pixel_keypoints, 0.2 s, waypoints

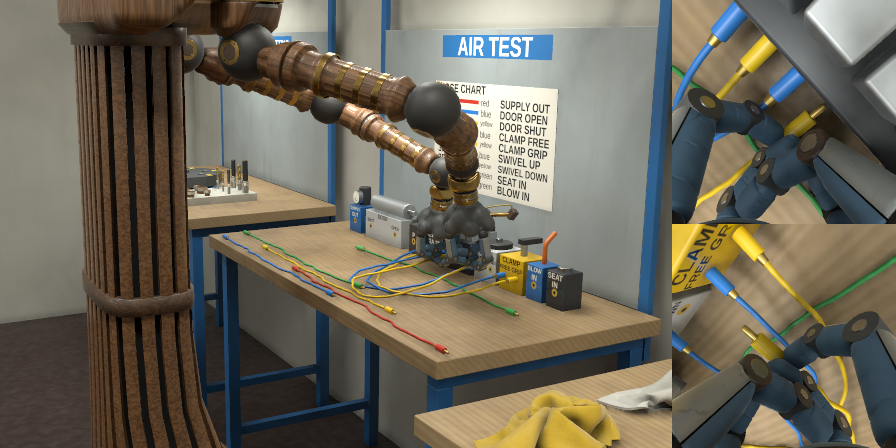R 342 111 2241, 15 92 36, -88 29 -38, 0, tips 0 35 115, 11 1 157, 0 -7 139, -11 1 157. L 277 106 2501, -3 86 52, 88 -22 41, 0, tips 0 -34 115, 12 -2 157, 0 7 139, -12 -2 157. Base. Camera 628, 0 -98 -20

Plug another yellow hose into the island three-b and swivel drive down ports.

R631499500t500499505i492500494m500495492r508500494 L603500500603553501597556501t500501503i494500496m500503494r506500496 B500500500
